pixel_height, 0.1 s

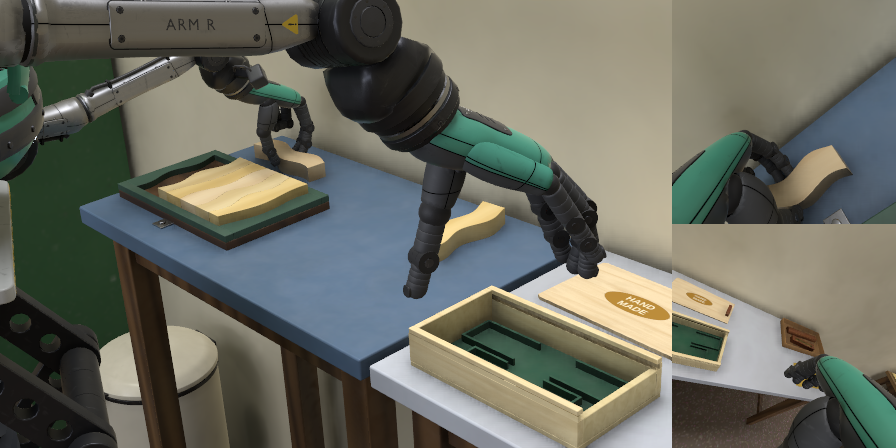R 84 369 719, 0 100 0, 96 0 28, 96, tips 15 -12 123, 21 106 124, 4 106 125, -13 107 122, -28 104 102. L -122 612 1625, 4 100 4, -79 6 -61, 30, tips 15 -22 125, 23 -67 126, 7 -67 126, -10 -40 66, -21 -39 60. Base. Camera 638, -3 41 91, 100 8 0

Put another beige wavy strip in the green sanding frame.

R493265269 L286137049500501500483t502479494i499509497m499507496r500500497l501500498 B500500500
